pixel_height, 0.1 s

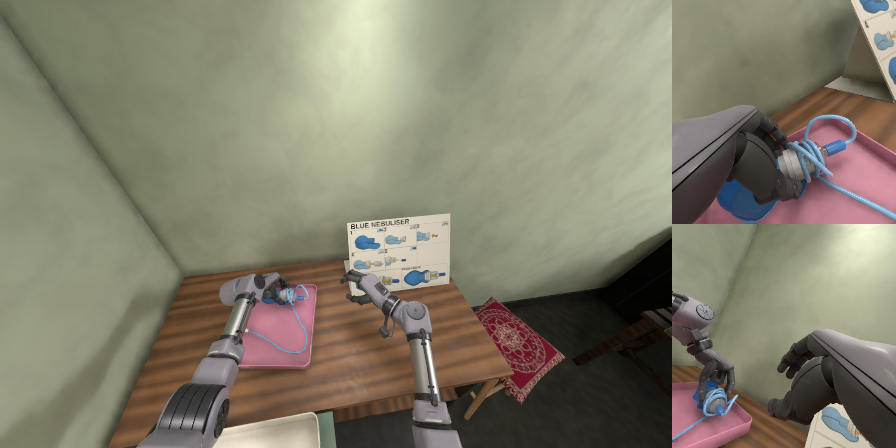R 37 634 430, -70 60 39, -30 -74 60, 38, tips 15 20 125, 23 73 125, 5 73 125, -11 40 66, -27 38 59. L -204 762 498, 36 93 2, -16 9 -98, 35, tips 14 -15 124, 23 -71 126, 5 -60 126, -12 -43 56, -28 -41 51. Base. Head 6 40. Camera 806, 0 64 77, 100 0 0

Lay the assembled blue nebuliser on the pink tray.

R346288172500500500501t500500500i500500500m500500500r500500499l500500500 L283292043500499501485t502485498i499509498m500506497r500500500l500500500 B500500500 E499500
